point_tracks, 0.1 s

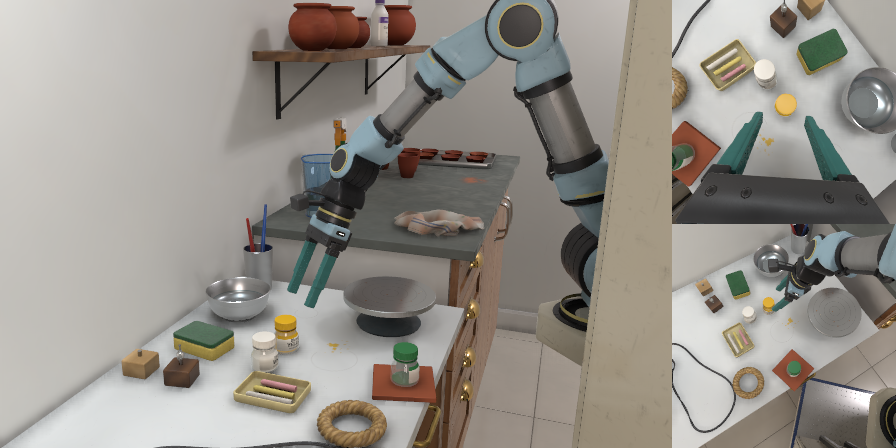R -60 124 1133, -38 92 7, -48 -26 84, 62. Camera 549, 1 -96 -29
0: (326.9, 230.4, 1.125)
1: (311.6, 300.5, 1.099)
2: (291.9, 284.4, 1.168)

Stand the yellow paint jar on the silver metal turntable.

0: (320.1, 247.6, 1.127)
1: (304.6, 318.0, 1.101)
2: (285.3, 300.9, 1.170)
